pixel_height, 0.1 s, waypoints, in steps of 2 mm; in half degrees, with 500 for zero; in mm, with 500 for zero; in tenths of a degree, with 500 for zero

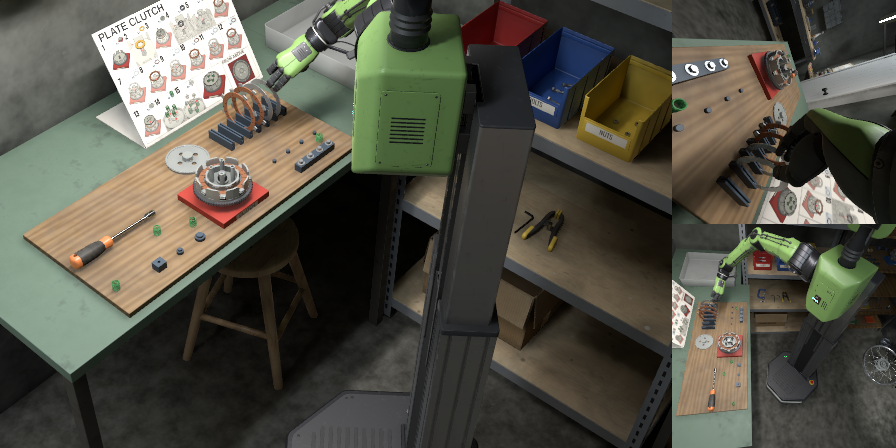R -92 1331 1905, -47 82 32, -60 -3 -80, 13, tips 15 33 124, 23 61 125, 7 61 125, -10 40 66. Base. Camera 2317, 3 69 73, 100 -4 0

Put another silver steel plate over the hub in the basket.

R275085487504511497499t500500500i500500500m500500500r500500499 B500500499
